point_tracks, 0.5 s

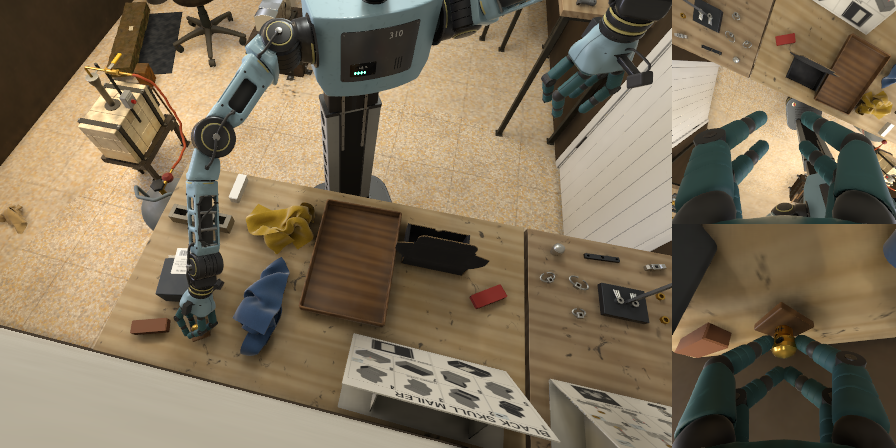R -387 288 978, -30 86 42, 88 41 -22, 19, tips 19 -17 130, 19 18 131, -19 6 127, -19 -6 127. L 410 -218 638, 1 46 89, -98 18 -8, 34, tips 19 25 131, 19 -25 131, -19 -25 131, -19 25 131. Base. Camera 1054, -1 -46 -89
0: (198.6, 294.8, 0.927)
1: (186.8, 325.5, 0.982)
2: (198.4, 332.5, 0.973)
3: (0.019, -0.017, 0.130)
4: (0.019, 0.018, 0.131)
5: (-0.019, 0.006, 0.127)
6: (-0.019, -0.006, 0.127)
10: (612.0, 38.0, 0.531)
11: (552.1, 102.1, 0.636)
12: (580.6, 97.5, 0.640)
13: (0.019, 0.025, 0.131)
14: (0.019, -0.025, 0.131)
15: (-0.019, -0.025, 0.131)
16: (-0.019, 0.025, 0.131)
base: (0.000, 0.000, 0.000)

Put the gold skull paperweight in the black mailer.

0: (209.2, 267.3, 0.879)
1: (199.8, 303.2, 0.932)
2: (207.4, 307.1, 0.927)
3: (0.019, -0.004, 0.125)
4: (0.019, -0.003, 0.122)
5: (-0.019, -0.001, 0.123)
6: (-0.019, 0.001, 0.123)
10: (580.0, 79.5, 0.586)
11: (527.6, 128.6, 0.694)
12: (557.5, 131.8, 0.690)
14: (0.019, -0.026, 0.131)
15: (-0.019, -0.026, 0.131)
16: (-0.019, 0.026, 0.131)
